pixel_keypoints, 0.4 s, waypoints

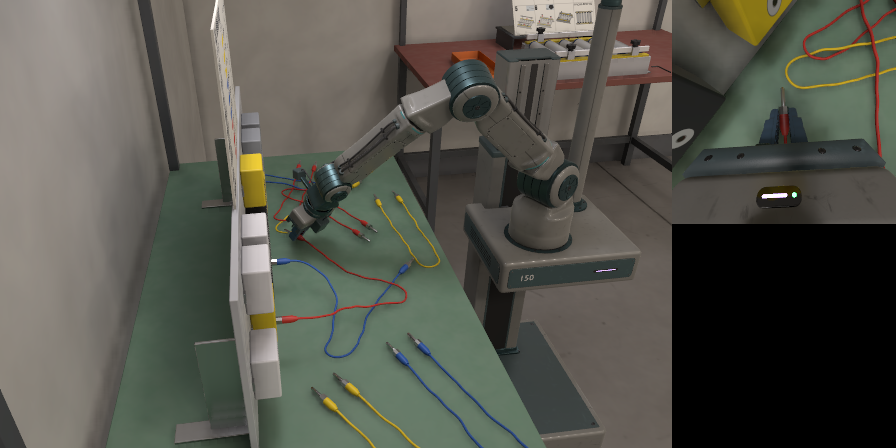R -97 24 1485, -41 52 75, 67 -39 63, 13. Base. Camera 821, -2 -85 -52

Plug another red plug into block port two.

R491454433464508425467502422 B500500500
